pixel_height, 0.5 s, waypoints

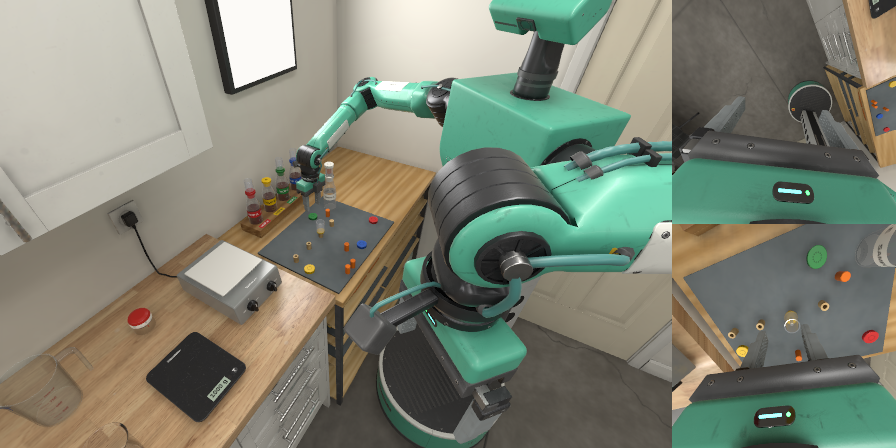R -99 760 1046, 0 100 0, 64 0 77, 50. L 101 343 171, 0 100 0, -30 0 95, 110. Base. Camera 932, -1 64 77, 100 1 0

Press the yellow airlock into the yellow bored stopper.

R319214126499500500500 L432369589500500500500 B500500500
